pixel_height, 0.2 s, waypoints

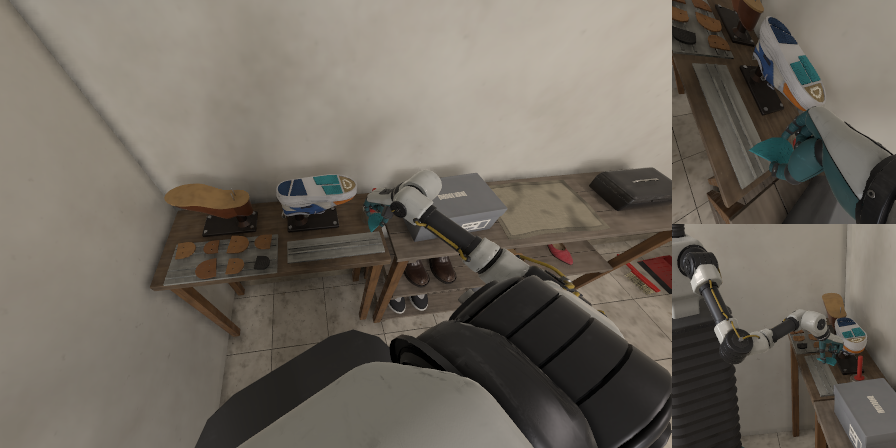R 126 604 498, 0 100 0, -69 0 73, 26, tips 15 19 125, 15 75 125, 6 44 66, -10 41 59, -22 41 54. Base. Head -30 52. Camera 754, 0 79 62, 100 0 0

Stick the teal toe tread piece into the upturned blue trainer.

R375212178500531500485t500507499i501493499m500500500r500500500l501499501 B500500500 E500500
